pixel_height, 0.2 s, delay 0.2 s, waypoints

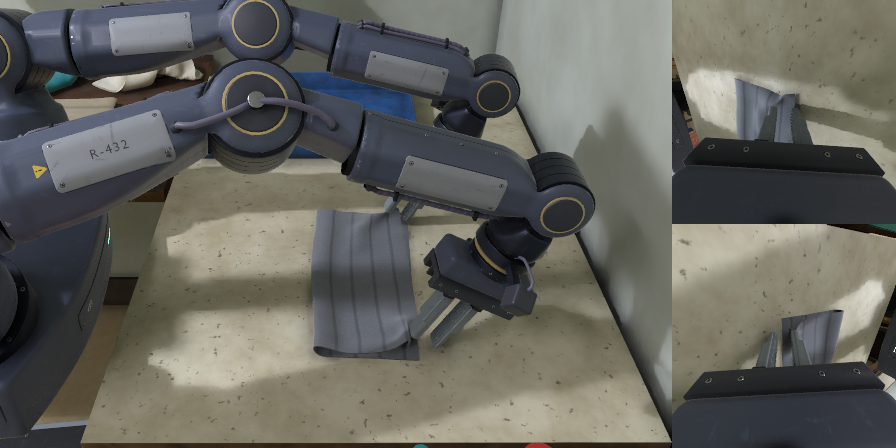R 111 584 587, -50 87 0, -87 -49 -4, 20. L 95 583 842, -49 87 0, 87 49 3, 20. Base. Camera 611, 0 59 81, 100 0 0

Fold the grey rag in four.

R438316050500500491500 L405194051500500492500 B500501500
